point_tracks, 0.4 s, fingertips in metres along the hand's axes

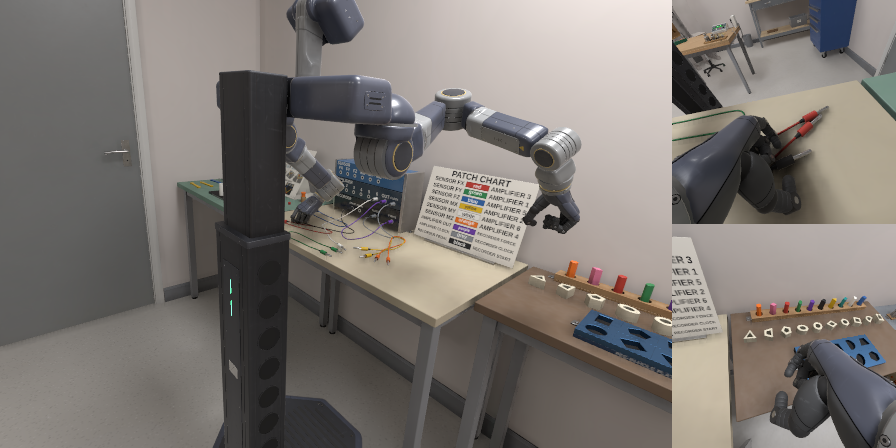R 494 11 875, -26 72 64, 97 18 18, 11, tips 17 29 106, 17 66 107, 6 43 74, -10 40 66, -22 39 60. L -169 -10 1606, -38 77 51, 58 -23 78, 26, tips 17 -19 106, 17 -75 108, 6 -44 74, -10 -40 66, -21 -39 60. Base. Camera 496, 6 -95 -30
0: (569.2, 189.2, 0.798)
1: (530.6, 226.4, 0.872)
2: (541.5, 228.6, 0.877)
3 thumb: (0.017, 0.029, 0.106)
4 index: (0.017, 0.066, 0.107)
5 middle: (0.006, 0.043, 0.074)
6 ring: (-0.010, 0.040, 0.066)
7 little: (-0.022, 0.039, 0.060)
10: (306.5, 199.3, 1.544)
11: (300.8, 219.6, 1.623)
12: (294.1, 221.9, 1.588)
13 thumb: (0.017, -0.019, 0.106)
14 index: (0.017, -0.075, 0.108)
15 middle: (0.006, -0.044, 0.074)
16 ring: (-0.010, -0.040, 0.066)
17 little: (-0.021, -0.039, 0.060)
base: (0.000, 0.000, 0.000)

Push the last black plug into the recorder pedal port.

0: (569.1, 189.1, 0.798)
1: (530.5, 226.3, 0.872)
2: (541.4, 228.6, 0.878)
3 thumb: (0.017, 0.028, 0.106)
5 middle: (0.006, 0.043, 0.075)
6 ring: (-0.010, 0.040, 0.065)
7 little: (-0.021, 0.039, 0.060)
10: (306.7, 201.4, 1.549)
11: (299.4, 222.2, 1.620)
12: (295.0, 223.8, 1.594)
13 thumb: (0.018, -0.030, 0.107)
14 index: (0.018, -0.066, 0.108)
15 middle: (0.006, -0.043, 0.075)
16 ring: (-0.010, -0.040, 0.067)
17 little: (-0.021, -0.039, 0.059)
